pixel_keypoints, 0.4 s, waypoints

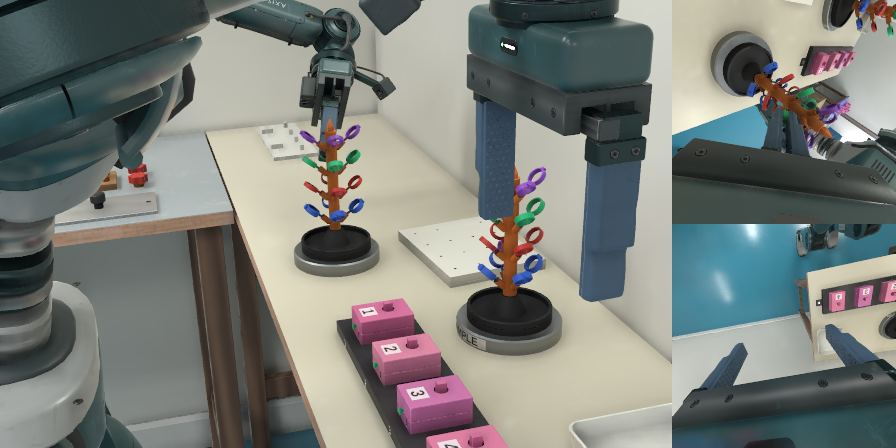R 116 5 488, 5 93 37, -27 -35 90, 110. L -13 -105 1235, -6 89 -45, 12 -44 -89, 7. Base. Camera 515, -5 -93 -37

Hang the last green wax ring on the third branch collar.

R714188500 L495287500492379495488401506 B500500500
